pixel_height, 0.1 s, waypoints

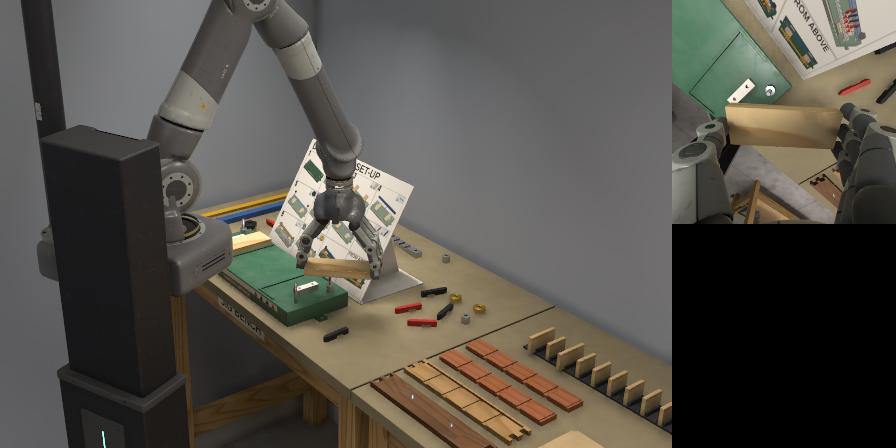R 12 917 1866, 1 100 0, 99 -1 -14, 145, tips 0 -85 177, 30 83 179, 0 83 178, -30 83 179. Base. Camera 1053, 0 40 91, 100 0 0

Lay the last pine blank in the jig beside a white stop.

R315256131500456501485t500518504i500492502m500490502r500492502 B500500500
